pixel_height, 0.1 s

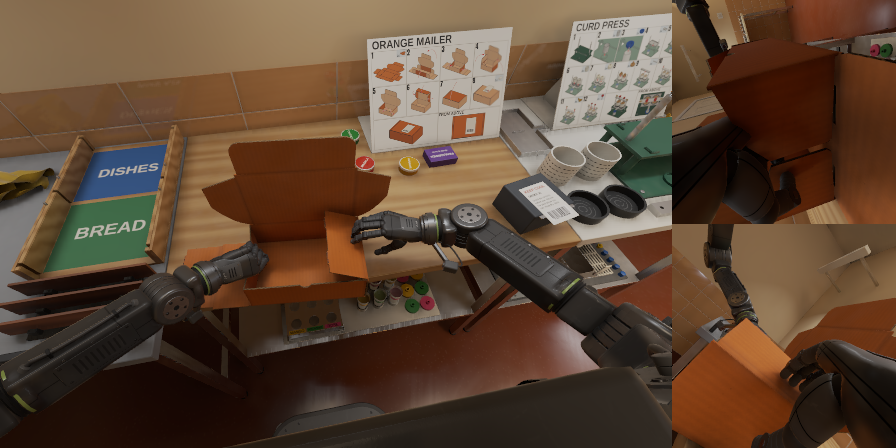R 67 546 340, -68 73 3, -73 -68 2, 60, tips 13 3 104, 17 76 105, 3 75 105, -10 76 102, -23 77 91. L -182 574 341, 3 51 86, -100 7 -1, 0, tips 16 -33 91, 16 -45 91, 5 -38 52, -9 -36 47, -18 -35 42. Base. Head -10 54. Camera 623, 0 81 59, 100 0 0

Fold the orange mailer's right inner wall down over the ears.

R354247072500491479502t500499500i500501500m500501500r500500500l500500500 L254251046502500500500t500481485i504516488m500500501r500501500l500500500 B500500500
